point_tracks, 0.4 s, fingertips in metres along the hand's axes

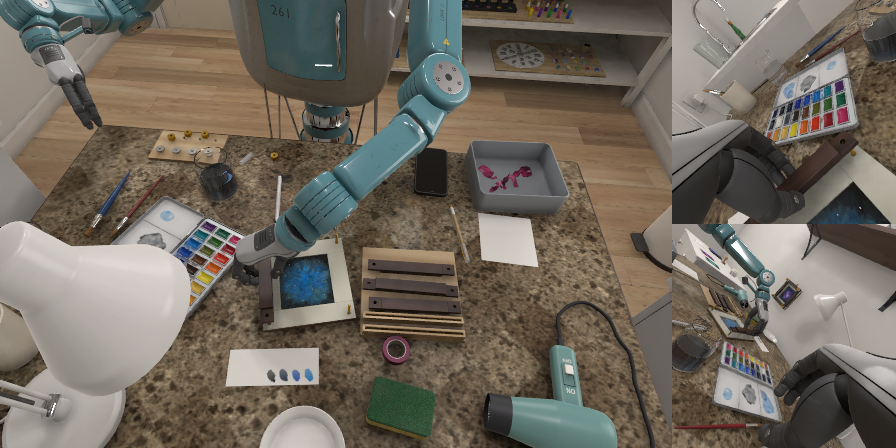R -477 -209 784, 18 80 57, 50 42 -75, 34, tips 15 23 124, 21 71 126, 5 71 125. L -125 88 707, -3 61 79, 99 -8 10, 17, tips 15 -32 125, 21 -64 125, 4 -64 125. Base. Camera 672, 0 -60 -80
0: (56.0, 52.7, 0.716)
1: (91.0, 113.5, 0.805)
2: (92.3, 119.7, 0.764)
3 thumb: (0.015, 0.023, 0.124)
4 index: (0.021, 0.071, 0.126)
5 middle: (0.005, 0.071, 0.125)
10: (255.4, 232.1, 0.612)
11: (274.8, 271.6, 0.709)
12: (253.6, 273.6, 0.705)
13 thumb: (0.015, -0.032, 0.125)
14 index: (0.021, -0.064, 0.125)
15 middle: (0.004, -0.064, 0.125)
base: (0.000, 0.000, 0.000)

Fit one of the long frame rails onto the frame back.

0: (56.1, 52.7, 0.716)
1: (91.0, 113.5, 0.805)
2: (92.3, 119.7, 0.764)
3 thumb: (0.015, 0.022, 0.125)
10: (255.3, 233.2, 0.614)
11: (270.3, 272.8, 0.710)
12: (257.7, 274.0, 0.708)
13 thumb: (0.016, -0.046, 0.120)
14 index: (0.020, -0.055, 0.123)
15 middle: (0.004, -0.060, 0.124)
